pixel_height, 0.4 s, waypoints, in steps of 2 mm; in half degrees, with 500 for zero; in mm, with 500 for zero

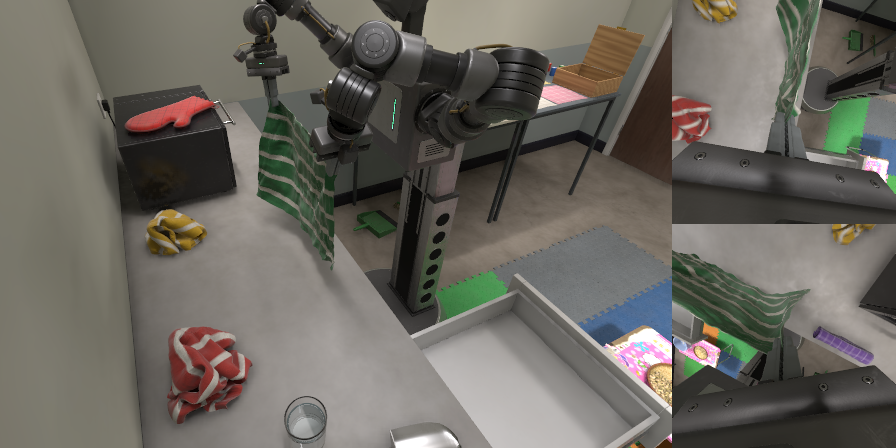R -178 437 1097, 9 98 -19, -89 17 43, 2. L -6 438 732, -18 91 38, 90 -1 43, 2. Camera 1739, 0 63 78, 100 0 0

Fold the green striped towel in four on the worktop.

R274102649500500500498 L334169649500500500498
